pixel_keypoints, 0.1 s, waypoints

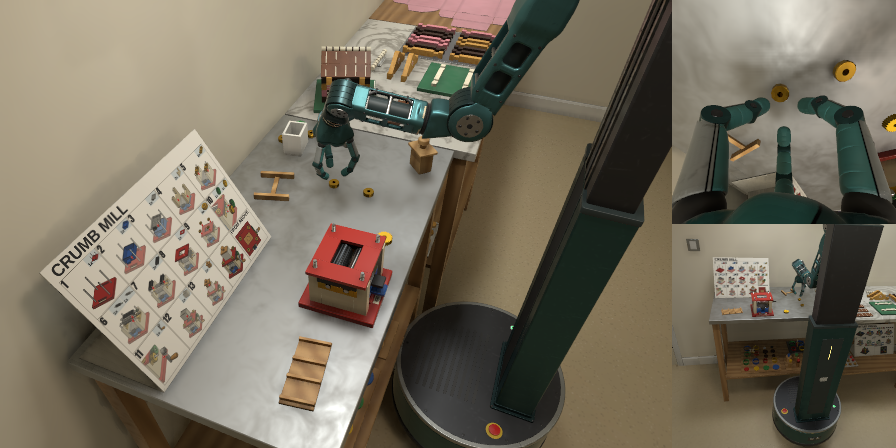R -7 -138 1268, 0 74 67, 30 64 -71, 39, tips 0 -28 152, 24 14 152, -24 14 152. Base. Camera 1700, 0 -72 -69

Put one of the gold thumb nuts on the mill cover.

R497358507494407510501430506t500500500i500500500m500500500 B500500500
